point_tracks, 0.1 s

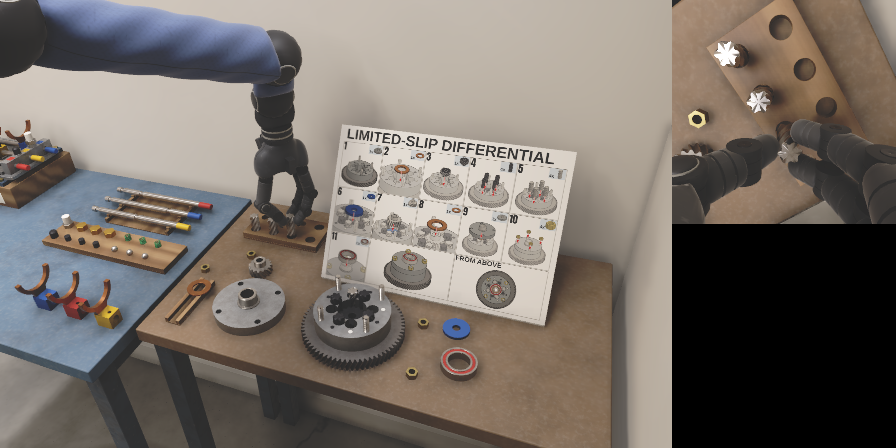R -101 -18 1182, 6 82 57, 84 -35 41, 7, tips 0 -15 176, 15 15 178, -15 15 178. Base. Camera 1524, -6 -82 -57
0: (280.5, 164.1, 1.113)
1: (281.3, 216.5, 1.177)
2: (292.6, 212.1, 1.188)
3: (0.000, -0.015, 0.176)
4: (0.015, 0.015, 0.178)
5: (-0.015, 0.015, 0.178)
base: (0.000, 0.000, 0.000)

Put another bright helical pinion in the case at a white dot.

0: (282.4, 157.5, 1.080)
1: (284.4, 210.9, 1.146)
2: (293.1, 207.7, 1.153)
3: (0.000, -0.008, 0.174)
4: (0.015, 0.009, 0.176)
5: (-0.015, 0.008, 0.176)
